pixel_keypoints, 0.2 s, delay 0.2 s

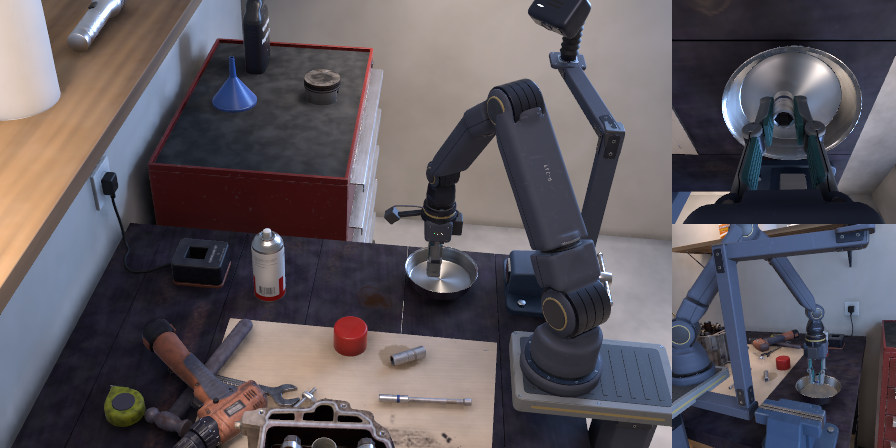R 200 84 1683, 0 79 61, 8 -60 79, 20. Camera 2000, 1 -80 -61

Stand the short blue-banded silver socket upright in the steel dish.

R601499506595575508595562503
